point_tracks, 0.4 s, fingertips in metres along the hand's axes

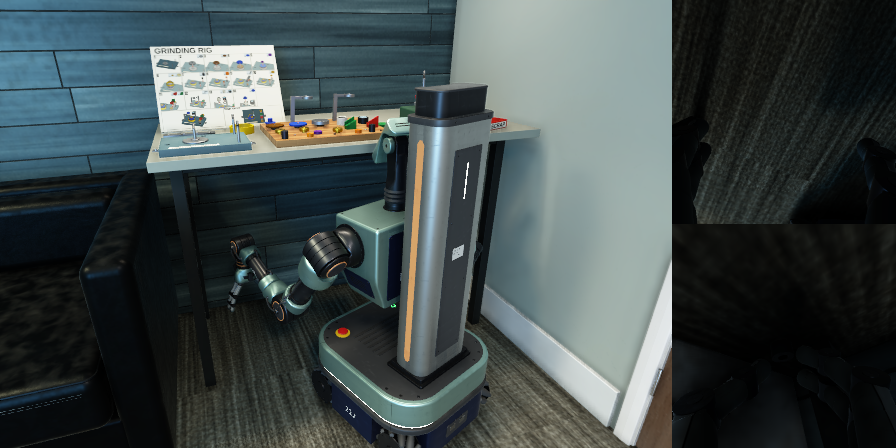R 498 257 2162, 3 44 90, -97 -21 14, 22, tips 0 -20 146, 12 19 147, -12 19 147. L -334 290 1627, 1 92 39, 77 -26 58, 126, tips 0 75 145, 12 -74 147, -12 -74 147. Base. Camera 1124, -1 -92 -39
0: (437.3, 265.2, 2.055)
1: (437.1, 274.5, 2.159)
2: (428.8, 272.6, 2.165)
3 thumb: (0.000, -0.020, 0.146)
4 index: (0.012, 0.019, 0.147)
5 middle: (-0.012, 0.019, 0.147)
10: (244.6, 271.4, 1.579)
11: (264.2, 292.1, 1.669)
12: (230.0, 305.9, 1.584)
13 thumb: (0.000, 0.075, 0.145)
14 index: (0.012, -0.074, 0.147)
15 middle: (-0.012, -0.074, 0.147)
base: (0.000, 0.000, 0.000)

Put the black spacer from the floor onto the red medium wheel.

0: (437.5, 267.6, 2.054)
1: (437.0, 275.7, 2.162)
2: (428.9, 273.2, 2.168)
10: (244.6, 271.3, 1.579)
11: (264.2, 292.1, 1.669)
12: (230.0, 305.8, 1.584)
